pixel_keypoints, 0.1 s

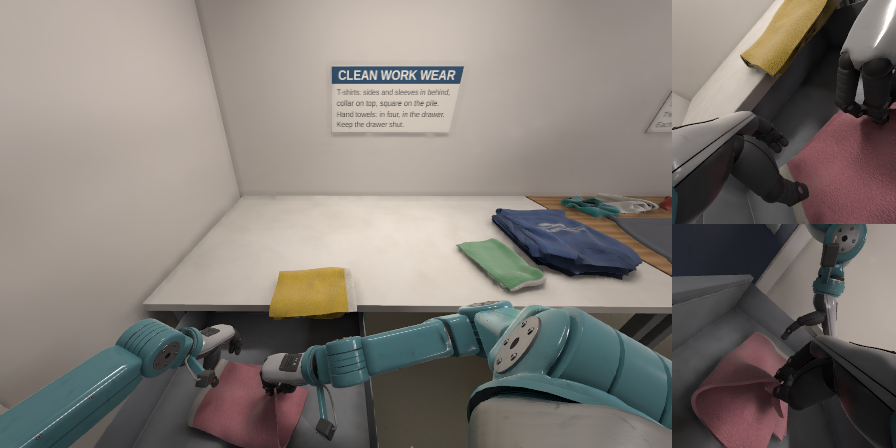R -132 362 492, -26 80 54, -93 -36 9, 0, tips 13 41 123, 22 51 126, 4 52 123. L -259 328 525, -2 91 42, -20 41 -89, 60, tips 15 -9 124, 21 -84 126, 4 -84 125. Base. Head -45 30. Camera 1308, 0 -87 -50

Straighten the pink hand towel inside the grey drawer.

R443705478439745482431739481t507533483i495474486m500492496 L379653501379731507399686495t500500500i500501500m499499500 B500500500
